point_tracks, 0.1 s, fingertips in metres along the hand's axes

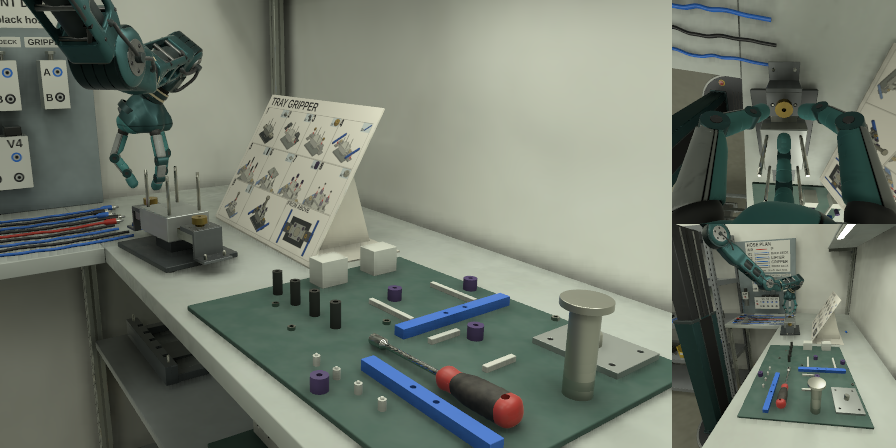R -355 -83 1245, 0 97 26, 98 -5 18, 39, tips 0 -28 152, 24 14 152, -24 14 152. Base. Camera 361, 0 -97 -26
0: (143.4, 115.4, 1.214)
1: (131.8, 179.7, 1.240)
2: (164.1, 178.6, 1.250)
3 thumb: (0.000, -0.028, 0.152)
4 index: (0.024, 0.014, 0.152)
5 middle: (-0.024, 0.014, 0.152)
base: (0.000, 0.000, 0.000)

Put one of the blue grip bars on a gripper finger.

0: (143.5, 115.4, 1.214)
1: (132.4, 179.7, 1.240)
2: (163.6, 178.7, 1.250)
3 thumb: (0.000, -0.026, 0.152)
4 index: (0.022, 0.013, 0.152)
5 middle: (-0.022, 0.013, 0.152)
